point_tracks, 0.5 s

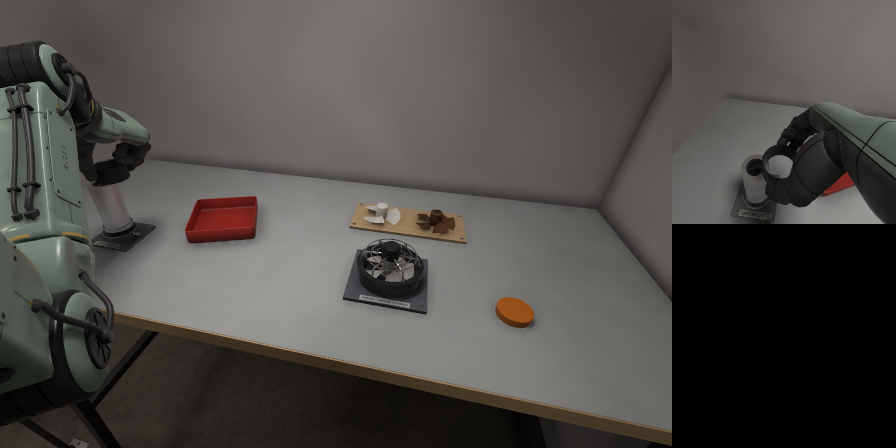R -444 -113 665, -44 62 65, 43 -48 76, 53, tips 20 20 149, 30 91 150, 8 91 150, -13 52 67. Base. Camera 1312, 1 -84 -54
0: (110.1, 114.7, 0.588)
1: (91.1, 172.2, 0.638)
2: (125.8, 159.0, 0.693)
3: (0.020, 0.020, 0.149)
4: (0.030, 0.091, 0.150)
5: (0.008, 0.091, 0.150)
6: (-0.013, 0.052, 0.067)
base: (0.000, 0.000, 0.000)

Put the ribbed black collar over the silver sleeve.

0: (97.2, 116.5, 0.606)
1: (83.3, 170.8, 0.661)
2: (111.1, 160.6, 0.706)
3: (0.021, 0.033, 0.147)
4: (0.030, 0.085, 0.150)
5: (0.008, 0.085, 0.149)
